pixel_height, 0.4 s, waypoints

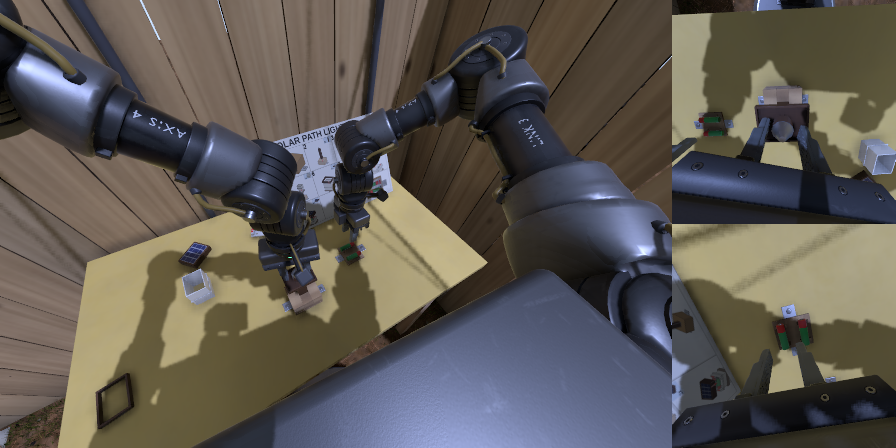R 40 535 406, 0 100 0, 49 0 -87, 34. L -91 471 244, 0 100 1, -97 0 -24, 39. Base. Camera 622, 0 77 64, 100 0 0

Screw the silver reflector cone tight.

R348232087501501500500 L296271151500411500500 B500500501
